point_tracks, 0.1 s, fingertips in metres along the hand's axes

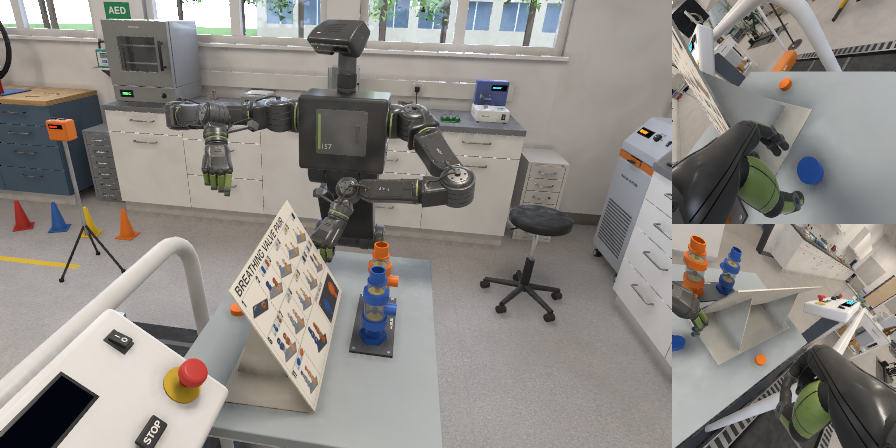R -296 -76 1181, -4 91 42, 26 41 -87, 0, tips 17 42 104, 19 52 106, 7 44 65, -10 43 57, -22 41 52. L -43 112 1249, -2 90 43, 62 -32 71, 58, tips 15 -10 124, 23 -83 125, 6 -83 125, -10 -40 66, -21 -39 60. Base. Camera 692, 3 -90 -43
0: (222.2, 151.6, 1.131)
1: (225.2, 193.7, 1.190)
2: (225.5, 196.3, 1.173)
3 thumb: (0.017, 0.042, 0.104)
4 index: (0.019, 0.052, 0.106)
5 middle: (0.007, 0.044, 0.065)
6 ring: (-0.010, 0.043, 0.057)
7 little: (-0.022, 0.041, 0.052)
10: (319.9, 224.3, 1.198)
11: (328.4, 257.1, 1.277)
12: (310.8, 267.7, 1.221)
13 thumb: (0.015, -0.010, 0.124)
14 index: (0.023, -0.083, 0.125)
15 middle: (0.006, -0.083, 0.125)
16 ring: (-0.010, -0.040, 0.066)
17 little: (-0.021, -0.039, 0.060)
base: (0.000, 0.000, 0.000)

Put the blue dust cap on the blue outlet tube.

0: (222.3, 151.6, 1.131)
1: (225.2, 193.7, 1.190)
2: (225.6, 196.4, 1.172)
3 thumb: (0.019, 0.051, 0.097)
4 index: (0.022, 0.044, 0.099)
5 middle: (0.007, 0.044, 0.062)
6 ring: (-0.010, 0.043, 0.056)
7 little: (-0.022, 0.042, 0.051)
10: (319.6, 224.7, 1.199)
11: (328.2, 257.3, 1.278)
12: (310.4, 268.0, 1.223)
